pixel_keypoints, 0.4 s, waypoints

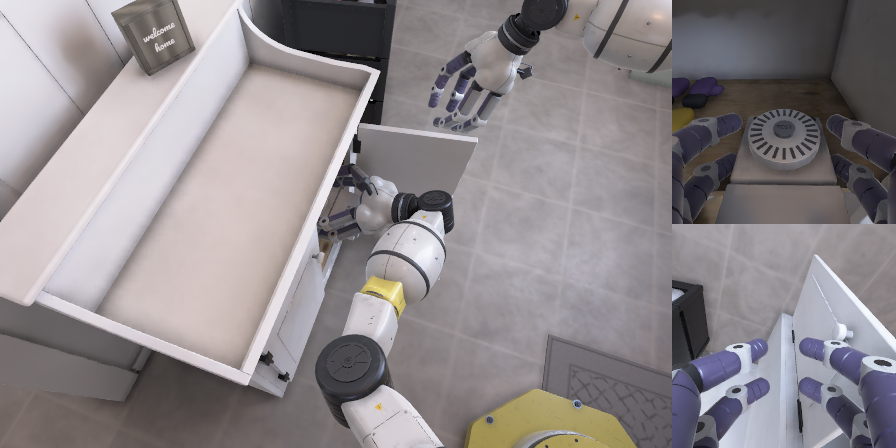R 296 -298 1117, -39 44 81, 9 89 -45, 39, tips 29 -32 234, 29 32 234, -29 32 234, -29 -33 234. L -45 -69 1182, -85 -13 51, 37 -83 42, 110, tips 29 68 234, 29 -67 234, -29 -74 234, -29 74 234. Camera 1432, -1 -45 -89

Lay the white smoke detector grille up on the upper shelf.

R638285500607318501611348498t500500500i500500500m500500500r500500500 L486452517461419516442473518t500500500i500500500m500555490r500444490
